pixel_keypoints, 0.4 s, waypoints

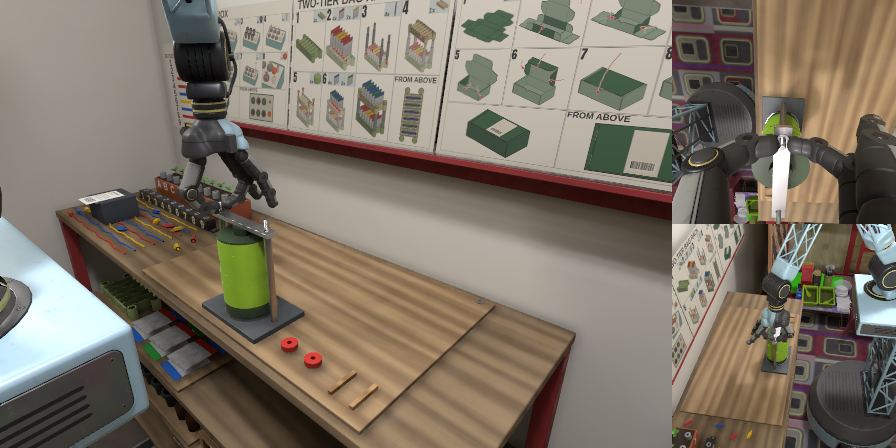R -223 -29 830, 2 93 38, 69 -28 67, 8, tips 0 -18 158, 30 106 172, 0 14 160, -30 99 174. Base. Camera 1275, -2 -93 -38

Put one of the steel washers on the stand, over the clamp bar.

R379386501379480498393473503t500499500i500501500m500501500r500500500 B500500500
